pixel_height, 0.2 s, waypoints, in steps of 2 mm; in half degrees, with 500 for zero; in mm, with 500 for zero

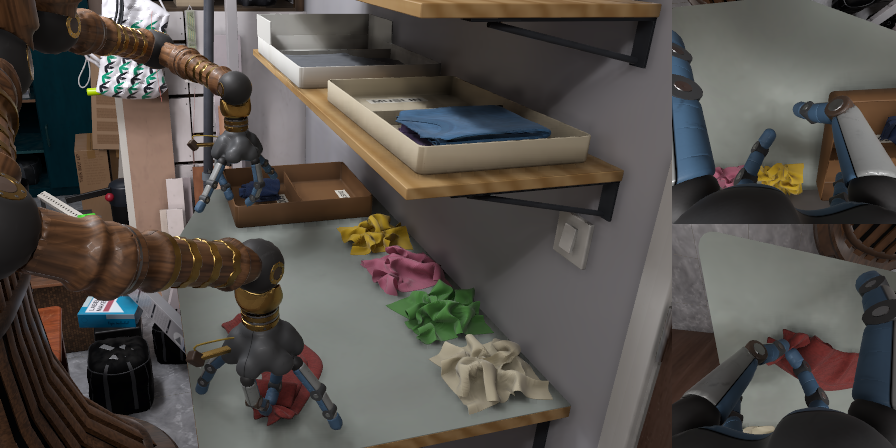R -99 724 852, 2 100 8, 32 -8 94, 0, tips 0 -2 178, 124 0 173, 0 16 177, -125 0 173. L -236 608 1520, 0 100 0, -84 0 54, 44, tips 0 31 179, 145 0 159, 0 -32 179, -146 0 157. Camera 1552, 1 41 91, 100 -3 0

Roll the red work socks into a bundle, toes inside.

R265398420500499500500t500526479i494500503m500463473r506500503 L238196472i502500498m500500500r499500500
